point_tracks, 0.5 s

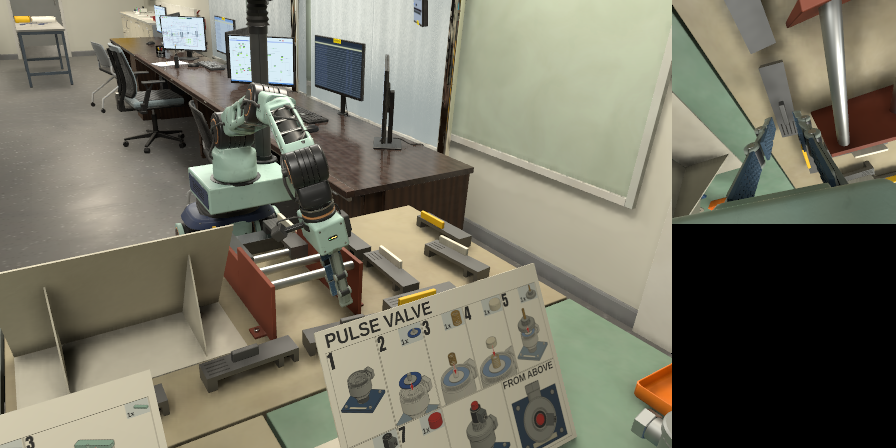R 7 134 1091, 21 84 50, -41 -39 83, 34. Base. Camera 1557, 2 -91 -42
0: (325.5, 240.4, 1.031)
1: (344.3, 296.0, 1.069)
2: (333.2, 282.9, 1.113)
base: (0.000, 0.000, 0.000)

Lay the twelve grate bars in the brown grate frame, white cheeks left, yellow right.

0: (327.0, 244.8, 1.035)
1: (345.7, 300.4, 1.072)
2: (334.9, 287.2, 1.116)
